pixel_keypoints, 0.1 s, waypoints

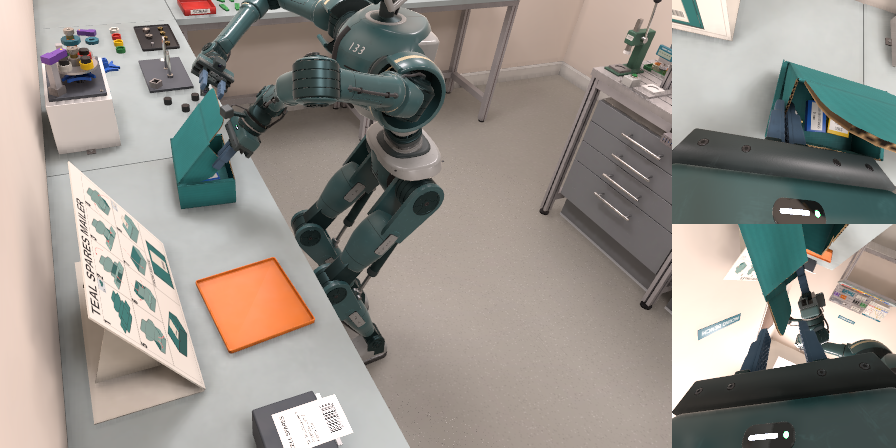R -331 -359 1498, 14 66 -74, 77 40 49, 40. L -292 -150 1386, -68 67 30, -33 -65 69, 2. Base. Camera 915, 8 -76 -64

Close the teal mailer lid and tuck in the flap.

R370268493367287491385306497 L411357500381407499383413503 B500500500
